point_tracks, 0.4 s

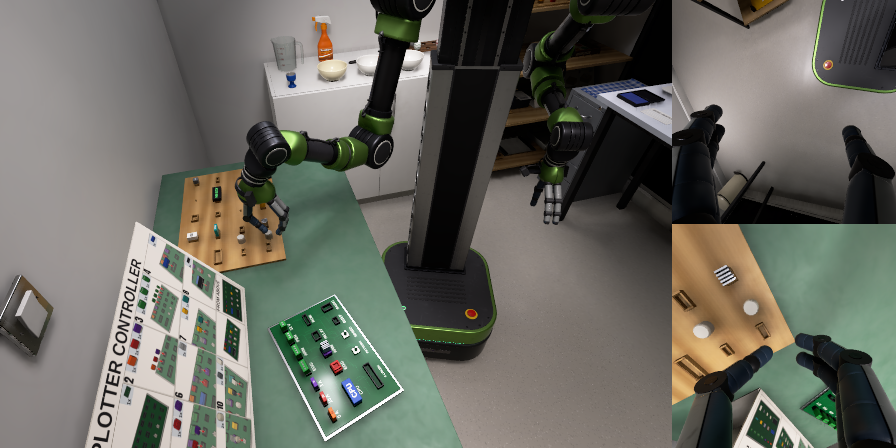R -162 9 957, 22 76 61, 97 -8 -24, 25, tips 0 -21 145, 12 20 147, -12 20 146. L 601 -41 1111, -1 93 38, 15 -37 92, 126, tips 0 75 145, 12 -74 147, -12 -74 147. Base. Camera 1594, -4 -72 -69
0: (253.9, 187.4, 0.883)
1: (262.3, 227.1, 0.962)
2: (278.7, 225.7, 0.951)
3: (0.000, -0.021, 0.145)
4: (0.012, 0.020, 0.147)
5: (-0.012, 0.020, 0.146)
10: (550.4, 168.7, 1.065)
11: (532.9, 200.9, 1.178)
12: (550.5, 218.0, 1.044)
13: (0.000, 0.075, 0.145)
14: (0.012, -0.074, 0.147)
15: (-0.012, -0.074, 0.147)
base: (0.000, 0.000, 0.000)

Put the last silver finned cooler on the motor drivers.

0: (245.0, 171.7, 0.953)
1: (252.6, 209.9, 1.032)
2: (267.6, 209.3, 1.020)
3: (0.000, -0.021, 0.146)
4: (0.012, 0.021, 0.147)
5: (-0.012, 0.021, 0.146)
10: (550.4, 168.6, 1.065)
11: (532.9, 200.8, 1.178)
12: (550.5, 218.0, 1.044)
